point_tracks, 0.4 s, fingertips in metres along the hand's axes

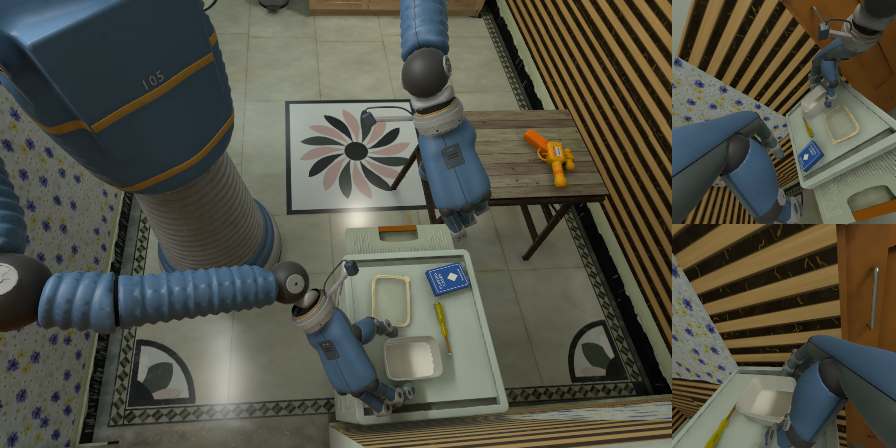R 131 302 812, 68 27 68, 11 88 -46, 96, tips 26 12 198, 41 135 200, 11 134 200, -19 67 94. L 252 -30 826, 30 36 88, -27 -86 44, 58, tips 27 -17 198, 27 -132 200, 11 -70 120, -18 -64 106. Camera 1835, 5 -46 -89
0: (359.9, 359.0, 0.730)
1: (389.6, 333.1, 0.838)
2: (399.2, 388.6, 0.785)
3 thumb: (0.026, 0.012, 0.198)
4 index: (0.041, 0.135, 0.200)
5 middle: (0.011, 0.134, 0.200)
6 ring: (-0.019, 0.067, 0.094)
10: (445.7, 185.7, 0.720)
11: (440.7, 195.4, 0.843)
12: (454.6, 224.6, 0.809)
13 thumb: (0.027, -0.017, 0.198)
14 index: (0.027, -0.132, 0.200)
15 middle: (0.011, -0.070, 0.120)
16 ring: (-0.018, -0.064, 0.106)

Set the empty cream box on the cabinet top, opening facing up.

0: (359.5, 359.2, 0.726)
1: (389.1, 331.9, 0.836)
2: (399.1, 390.1, 0.781)
4 index: (0.041, 0.138, 0.200)
5 middle: (0.011, 0.139, 0.200)
6 ring: (-0.018, 0.065, 0.105)
13 thumb: (0.027, -0.018, 0.198)
15 middle: (0.011, -0.069, 0.121)
16 ring: (-0.018, -0.064, 0.107)
